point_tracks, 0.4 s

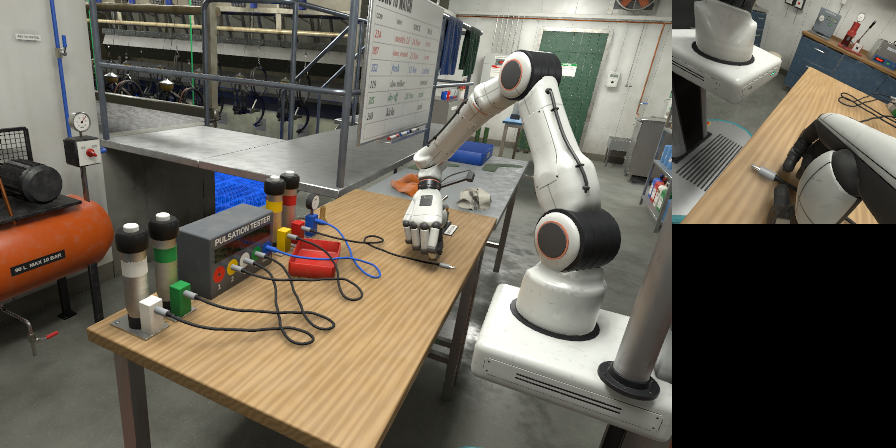R 285 96 1264, 14 95 26, -39 30 -87, 9, tips 24 45 155, 25 89 156, 9 62 106, -14 57 94, -30 55 85. Base. Camera 531, 8 -93 -35
0: (431.9, 216.4, 1.232)
1: (436.6, 255.2, 1.277)
2: (434.6, 258.9, 1.251)
3: (0.024, 0.045, 0.155)
4: (0.025, 0.089, 0.156)
5: (0.009, 0.062, 0.106)
6: (-0.014, 0.057, 0.094)
7: (-0.030, 0.055, 0.085)
base: (0.000, 0.000, 0.000)

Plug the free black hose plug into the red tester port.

0: (437.6, 224.7, 1.228)
1: (442.3, 263.6, 1.270)
2: (440.0, 267.4, 1.246)
4: (0.024, 0.088, 0.156)
